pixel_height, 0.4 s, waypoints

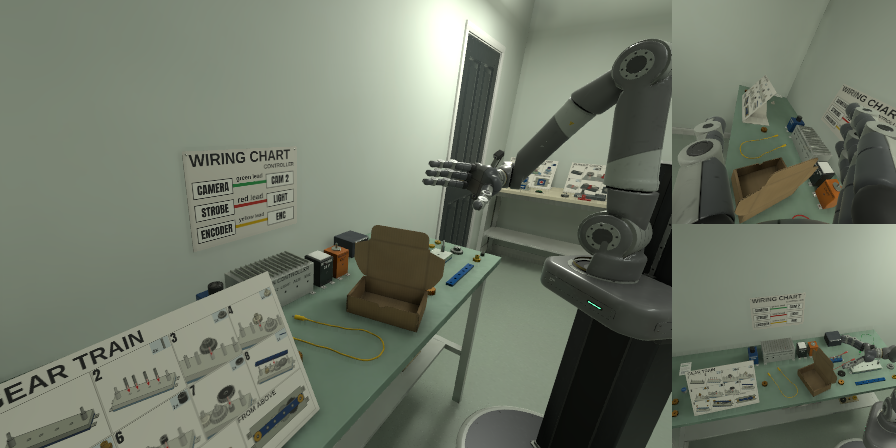R 344 169 884, -86 7 -51, -51 -33 80, 152, tips 0 -92 176, 30 90 178, 0 90 178, -30 90 178. Base. Camera 563, 1 31 95, 100 -3 0

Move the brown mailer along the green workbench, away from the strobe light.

R453186395 B500500542
